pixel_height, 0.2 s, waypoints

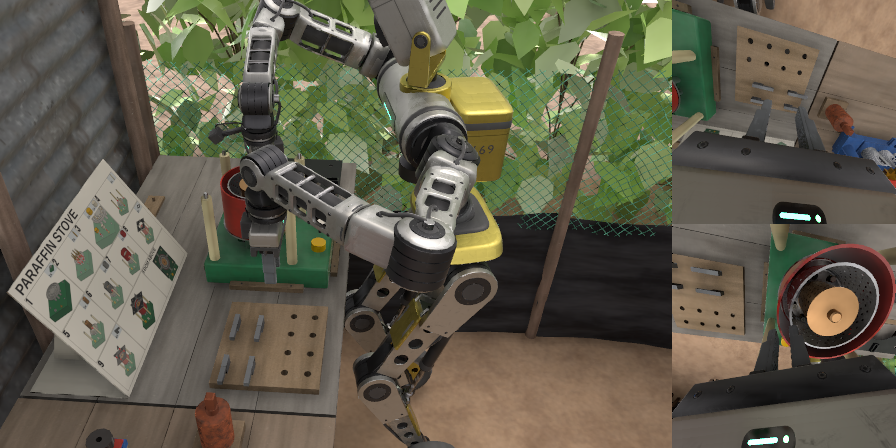R -149 724 1076, 0 100 2, -31 -2 95, 16. L -109 721 818, 0 100 0, -5 0 -100, 34. Base. Camera 947, 0 60 80, 100 0 0

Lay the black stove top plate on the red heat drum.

R266174235500506500509 L271268226
